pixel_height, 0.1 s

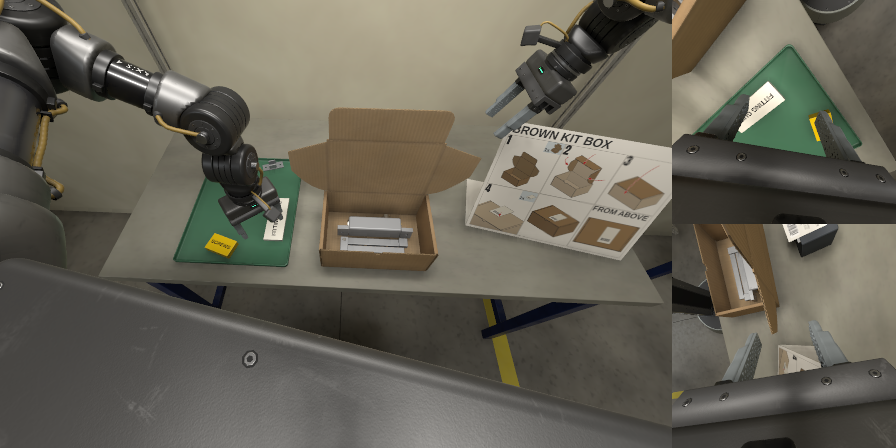R 343 373 484, -42 91 2, 4 0 100, 60. L -179 552 337, 1 100 2, -83 2 -56, 83. Base. Head 14 59. Camera 698, 0 85 52, 100 0 0

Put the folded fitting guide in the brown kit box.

R497120325500500500500 L259215146499520501500 E499500
